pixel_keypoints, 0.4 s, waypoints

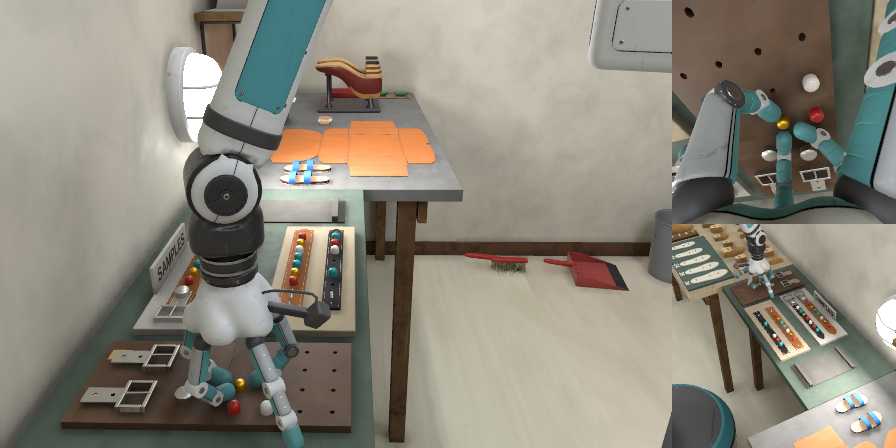R -111 190 655, 0 92 40, -95 13 -29, 22, tips 0 -19 133, 113 -36 129, 11 15 132, -11 15 132, -112 -36 129. Base. Camera 437, -1 -92 -40

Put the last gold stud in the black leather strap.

R397615504419741503388751505t500501500i500500500m500499500r500499501l500500500 B500500500
